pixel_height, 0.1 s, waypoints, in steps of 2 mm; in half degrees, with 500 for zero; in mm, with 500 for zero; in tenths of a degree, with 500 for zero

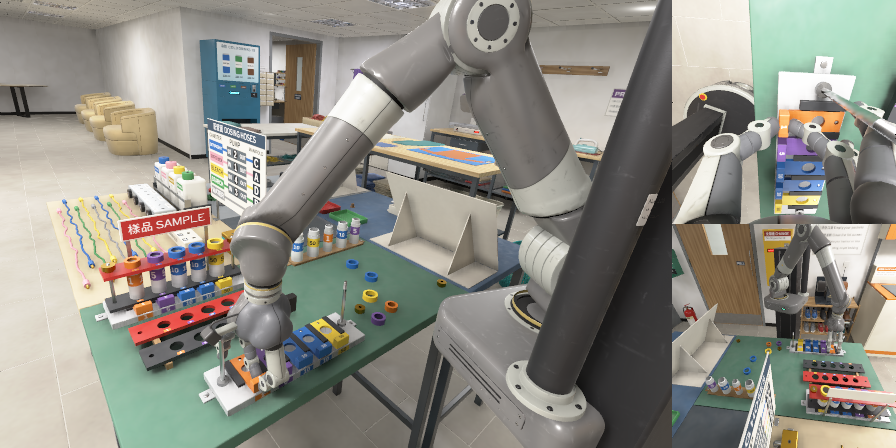R -98 500 490, -3 100 2, -66 -3 75, 9, tips 0 -17 176, 30 94 176, 0 15 178, -30 95 176. Base. Camera 1347, 3 37 93, 100 -8 0

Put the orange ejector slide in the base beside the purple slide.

R259375423499500500491t500510496i500501500m500486494 B499500500
